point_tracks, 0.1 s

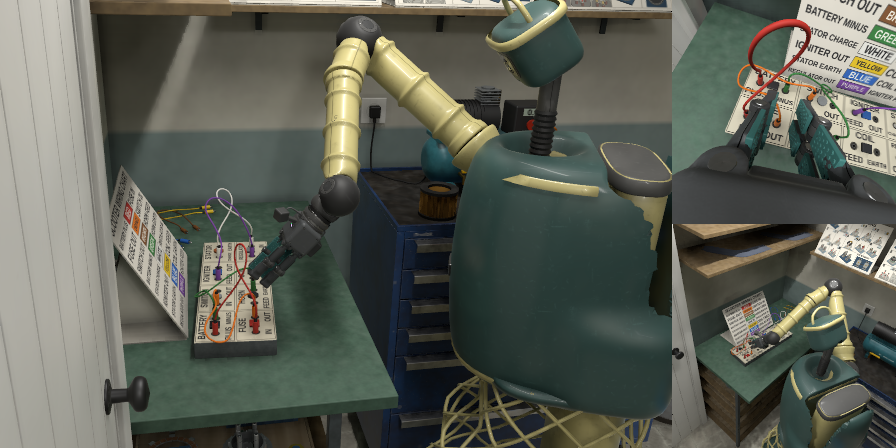R -155 101 1462, -70 69 17, -16 -38 91, 26. Base. Camera 813, 4 -92 -38
0: (301.2, 231.5, 1.442)
1: (262.7, 275.2, 1.441)
2: (261.3, 265.6, 1.483)
base: (0.000, 0.000, 0.000)

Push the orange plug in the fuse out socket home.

0: (301.3, 242.9, 1.456)
1: (262.6, 285.7, 1.453)
2: (261.0, 275.9, 1.496)
